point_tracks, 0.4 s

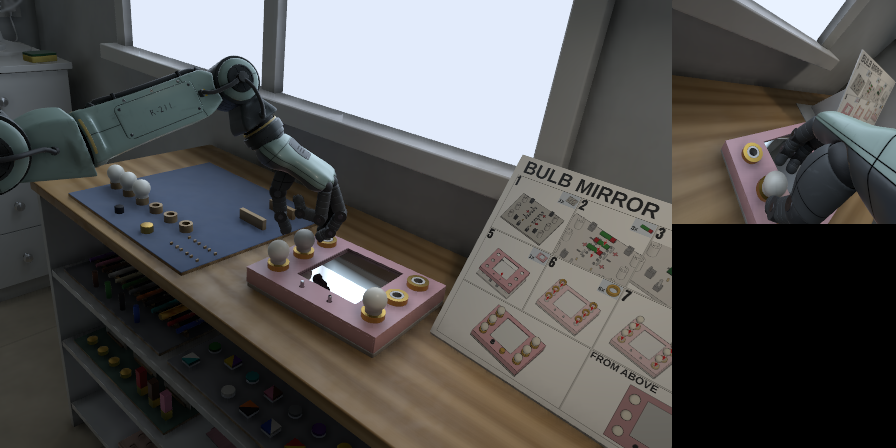R -54 5 936, -9 90 43, 99 12 -4, 41, tips 19 26 148, 31 86 150, 8 86 149, -14 49 79. Base. Camera 498, 9 -90 -43
0: (308.2, 158.4, 0.884)
1: (285.5, 223.7, 0.937)
2: (321.1, 228.0, 0.934)
3: (0.019, 0.026, 0.148)
4: (0.031, 0.086, 0.150)
5: (0.008, 0.086, 0.149)
6: (-0.014, 0.049, 0.079)
base: (0.000, 0.000, 0.000)

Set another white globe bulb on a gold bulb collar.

0: (282.1, 128.2, 0.893)
1: (258.8, 195.7, 0.940)
2: (298.7, 197.8, 0.947)
3: (0.020, 0.023, 0.148)
4: (0.031, 0.090, 0.150)
5: (0.008, 0.090, 0.149)
6: (-0.014, 0.049, 0.080)
